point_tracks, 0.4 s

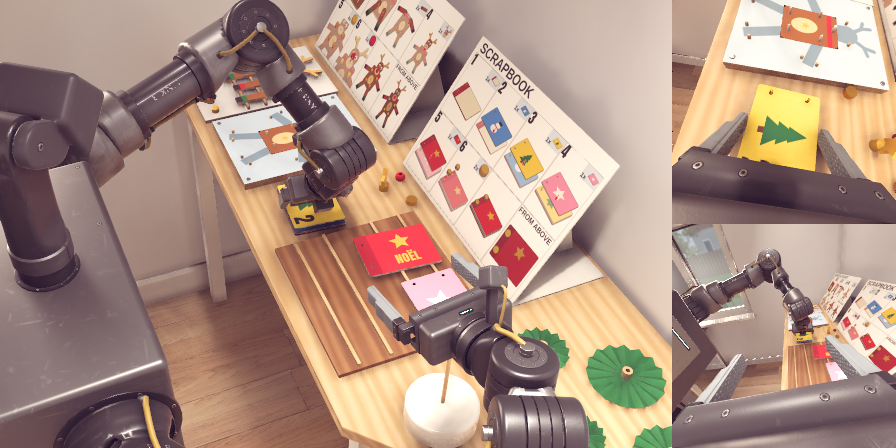R 102 70 1044, -44 -46 77, 89 -32 32, 110. L -49 -51 1606, -19 17 97, 95 -20 22, 97. Camera 1078, 1 -74 -68
0: (472.1, 334.0, 0.952)
1: (371.0, 298.1, 1.024)
2: (461.4, 261.9, 1.065)
10: (320.2, 182.2, 1.490)
11: (338.6, 190.0, 1.619)
12: (279.6, 202.0, 1.593)

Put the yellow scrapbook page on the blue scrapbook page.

0: (472.2, 333.9, 0.952)
1: (371.0, 298.1, 1.024)
2: (461.3, 261.8, 1.065)
10: (320.6, 184.0, 1.494)
11: (338.5, 191.9, 1.623)
12: (280.6, 203.6, 1.597)
